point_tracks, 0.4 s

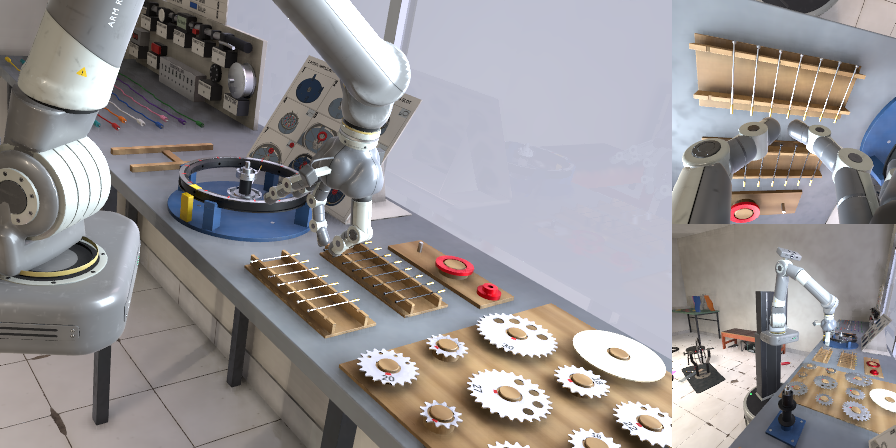R -8 23 1128, -23 83 51, -66 -52 55, 7, tips 0 -16 176, 30 124 157, 0 14 179, -30 124 157. Base. Camera 552, 15 -91 -38
0: (347.3, 172.5, 1.067)
1: (335.2, 242.0, 1.120)
2: (324.3, 233.2, 1.135)
3: (0.000, -0.016, 0.176)
4: (0.030, 0.124, 0.157)
5: (0.000, 0.014, 0.179)
6: (-0.030, 0.124, 0.157)
base: (0.000, 0.000, 0.000)

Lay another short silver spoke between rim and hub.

0: (358.0, 216.2, 1.036)
1: (344.2, 287.7, 1.082)
2: (334.3, 278.0, 1.100)
5: (0.000, 0.014, 0.178)
